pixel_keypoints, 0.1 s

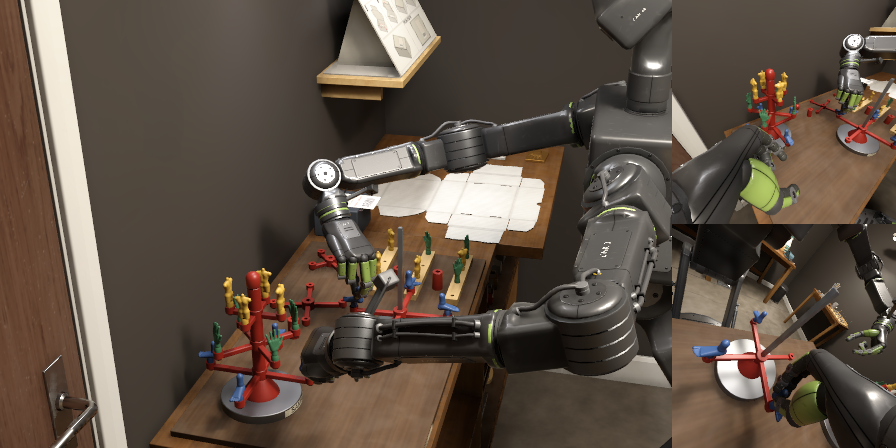R 43 126 1702, 2 95 32, 52 26 -81, 1, tips 15 38 123, 24 54 125, 6 55 124, -10 43 56, -22 41 51. L 22 214 1365, 37 51 78, 82 22 -53, 22, tips 15 -21 124, 15 -73 125, 7 -43 74, -10 -40 66, -22 -39 60. Base. Camera 926, -3 -91 -42

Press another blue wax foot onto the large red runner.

R521516503521603502525606505t502517493i498491496m499490495r500500500l500500500 L484661500526717499501702501t500500500i500500500m500500500r500500500l501500500 B500500500
